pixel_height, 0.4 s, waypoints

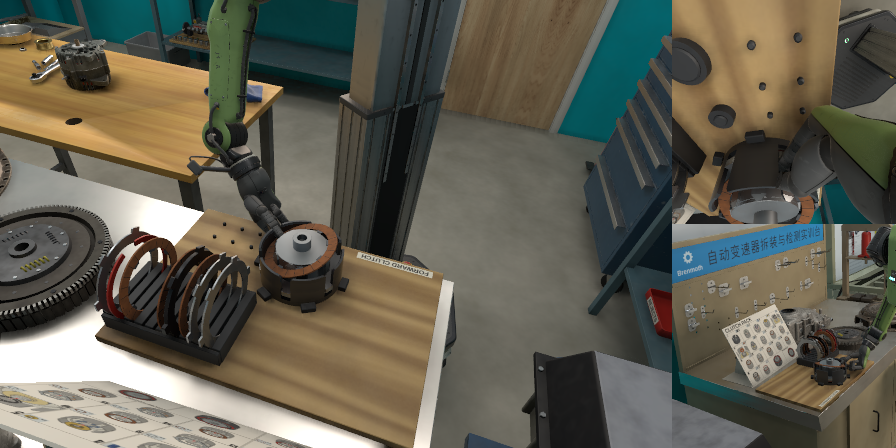R -70 555 581, 54 12 -83, 18 95 26, 0, tips 11 35 124, 18 48 124, 6 45 62, -10 43 56. Base. Camera 617, 5 66 75, 100 -7 0

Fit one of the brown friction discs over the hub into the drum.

R277236060506500506500t505515495i502490496m500500500r500500500 B500500501
